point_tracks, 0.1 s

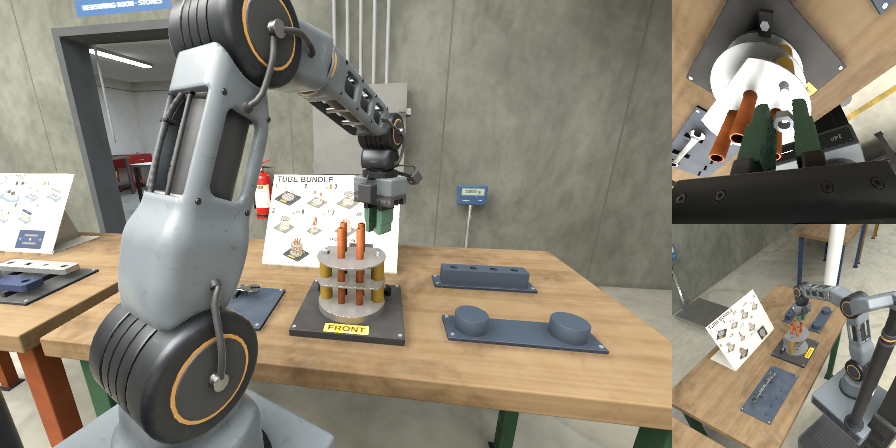R 89 4 639, 1 96 28, 69 19 -70, 18. Base. Camera 392, -1 -96 -28
0: (379.0, 167.1, 0.606)
1: (370.4, 223.2, 0.652)
2: (384.8, 226.8, 0.626)
base: (0.000, 0.000, 0.000)

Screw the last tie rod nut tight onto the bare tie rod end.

0: (379.3, 177.0, 0.611)
1: (374.1, 232.9, 0.651)
2: (381.6, 235.0, 0.637)
